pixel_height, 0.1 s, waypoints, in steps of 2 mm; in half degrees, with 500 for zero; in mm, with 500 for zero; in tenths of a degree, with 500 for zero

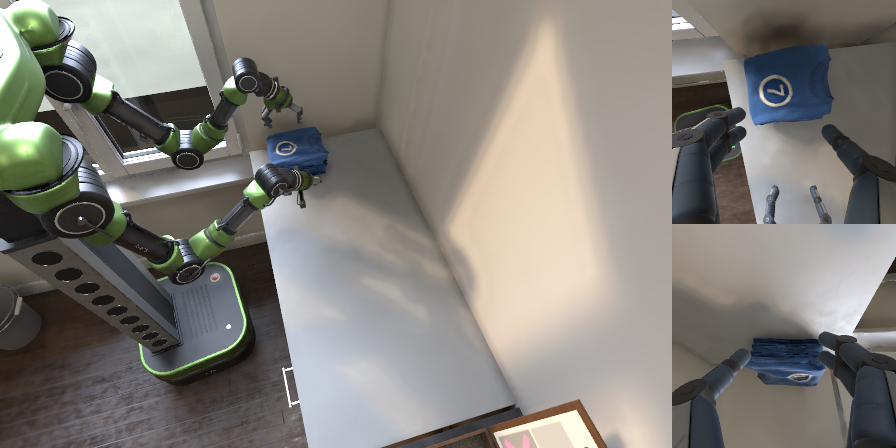R -111 983 810, -2 86 52, -97 11 -22, 75, tips 0 -46 145, 12 46 147, -12 45 147. L -173 864 1002, 4 97 23, 100 -6 5, 84, tips 0 51 146, 12 -50 147, -12 -50 147. Base. Camera 1925, 0 83 56, 100 -1 0

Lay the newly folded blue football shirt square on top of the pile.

done
